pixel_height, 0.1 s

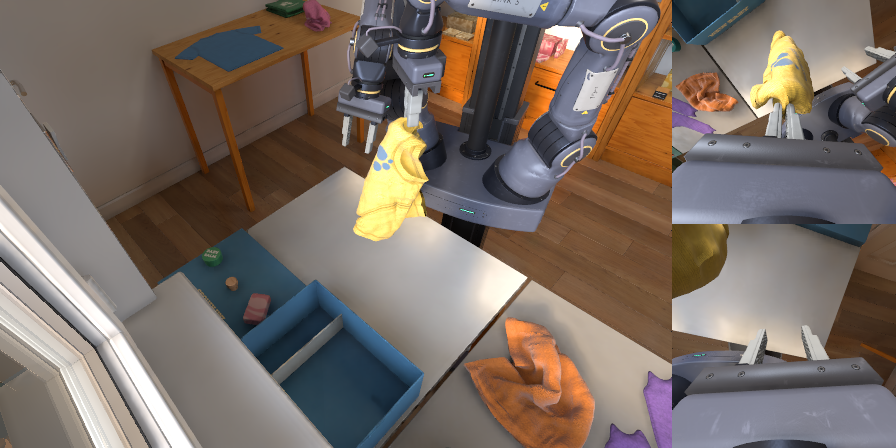R 18 564 799, -17 97 -17, -88 -8 46, 50. L 114 401 640, 0 100 0, -19 0 98, 5. Base. Camera 814, -4 72 69, 100 6 0

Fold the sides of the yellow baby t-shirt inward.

R364148245495505505500 L406124407500484500498
